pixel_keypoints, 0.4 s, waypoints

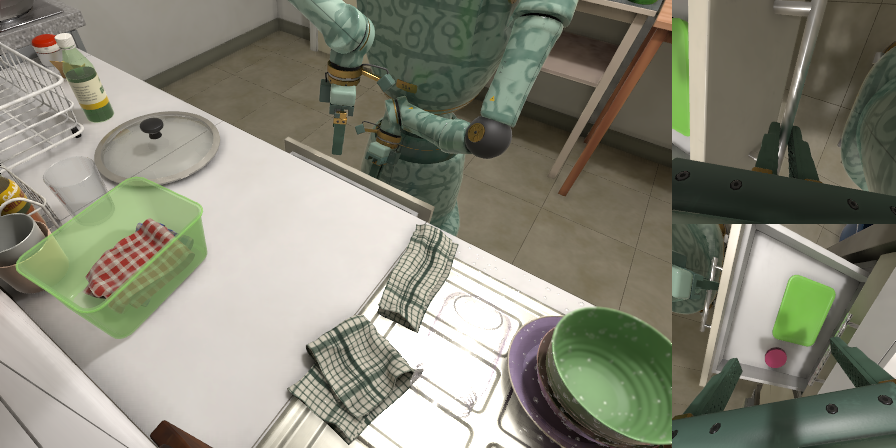R 4 -193 864, -10 74 67, -2 67 -74, 105. L 103 -118 1152, -29 85 44, 52 -24 82, 12. Base. Camera 810, 2 -66 -75

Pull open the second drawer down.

R503317530493370525505417533 L552372478544426495535434480 B500500500
